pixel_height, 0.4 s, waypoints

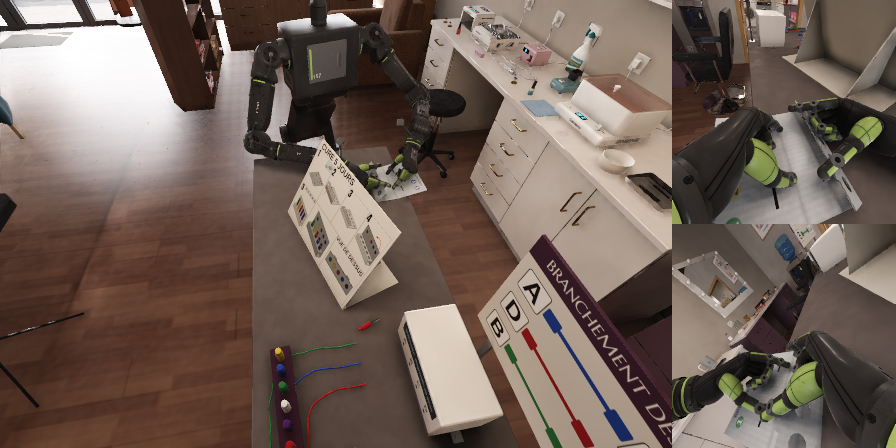R 180 795 914, 96 19 21, 21 1 -98, 71, tips 16 -12 123, 16 105 124, 6 44 74, -10 40 66, -21 39 59. L 213 820 927, -61 78 -13, -22 -1 98, 46, tips 7 -7 124, 13 -92 126, 6 -43 74, -10 -40 66, -21 -39 60. Base. Camera 842, 0 76 65, 100 0 0

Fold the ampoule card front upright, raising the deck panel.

R382175045500500500501t498499500i499500500m500500500r500500500l500500500 L405170047501500493519t508515500i502489499m500500500r500500500l500500500 B500500500
